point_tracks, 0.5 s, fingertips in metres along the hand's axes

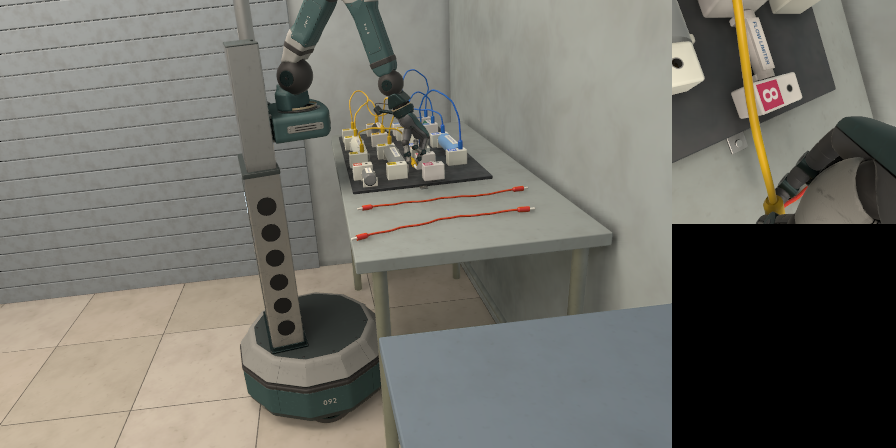R 232 -192 1585, -13 99 -4, 92 14 36, 2, tips 16 35 124, 16 59 126, 7 45 63. Base. Camera 1371, -10 -92 -39
0: (417.0, 120.4, 1.590)
1: (408.8, 158.9, 1.581)
2: (415.0, 160.2, 1.589)
3 thumb: (0.016, 0.035, 0.124)
4 index: (0.016, 0.059, 0.126)
5 middle: (0.007, 0.045, 0.063)
base: (0.000, 0.000, 0.000)

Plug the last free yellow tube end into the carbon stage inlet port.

0: (417.7, 101.0, 1.609)
1: (406.1, 136.4, 1.587)
2: (409.1, 138.9, 1.603)
3 thumb: (0.017, 0.051, 0.119)
4 index: (0.019, 0.043, 0.119)
